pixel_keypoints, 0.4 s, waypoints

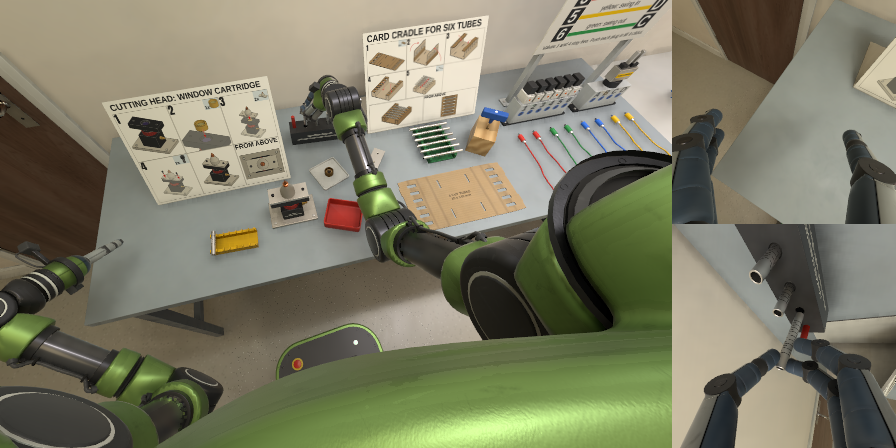R -92 -369 879, -54 -3 84, -18 98 -8, 8, tips 0 -13 146, 12 19 146, -12 7 144. L -594 91 662, -40 -10 91, 77 -57 28, 126, tips 0 75 145, 12 -74 147, -12 -74 147. Base. Camera 755, 0 -45 -89

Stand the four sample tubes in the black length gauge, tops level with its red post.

R489307505471322504469331505t500505497i500500500m500485492 L226575500281528500219584500 B500500500
